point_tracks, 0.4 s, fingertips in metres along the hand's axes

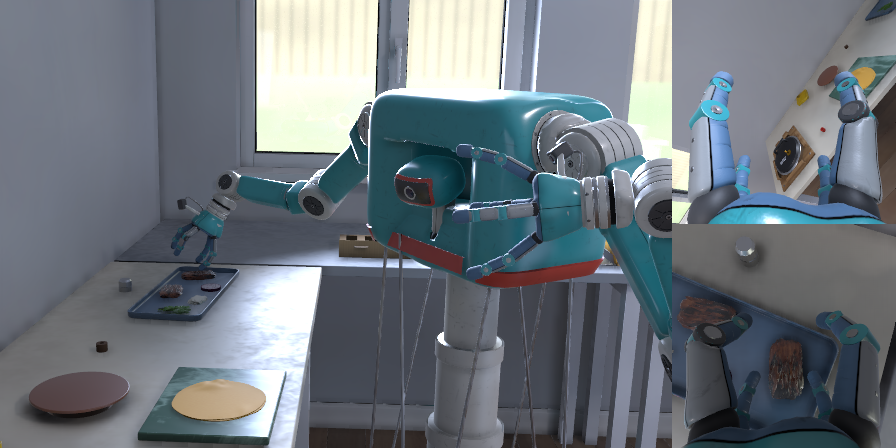R -383 81 2010, -54 84 2, 36 21 91, 90, tips 0 -52 123, 52 0 123, 0 52 123, -52 0 123. L 160 -14 919, -95 7 30, 30 -8 95, 126, tips 0 73 123, 73 0 123, 0 -73 123, -73 0 123. Base. Camera 569, 2 -98 -21
0: (212.6, 215.5, 2.008)
1: (176.3, 250.5, 1.959)
2: (198.6, 257.9, 2.060)
3 thumb: (0.000, -0.052, 0.123)
4 index: (0.052, 0.000, 0.123)
5 middle: (0.000, 0.052, 0.123)
6 ring: (-0.052, 0.000, 0.123)
10: (575.1, 203.3, 0.883)
11: (477.1, 207.4, 0.989)
12: (461.1, 215.5, 0.849)
13 thumb: (0.000, 0.073, 0.123)
14 index: (0.073, 0.000, 0.123)
15 middle: (0.000, -0.073, 0.123)
16 ring: (-0.073, 0.000, 0.123)
base: (0.000, 0.000, 0.000)

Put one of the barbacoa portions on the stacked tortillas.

0: (211.3, 220.7, 2.011)
1: (175.2, 255.9, 1.962)
2: (197.3, 262.9, 2.063)
3 thumb: (0.000, -0.051, 0.123)
4 index: (0.052, 0.000, 0.124)
10: (575.1, 203.3, 0.883)
11: (477.1, 207.5, 0.989)
12: (461.2, 215.5, 0.849)
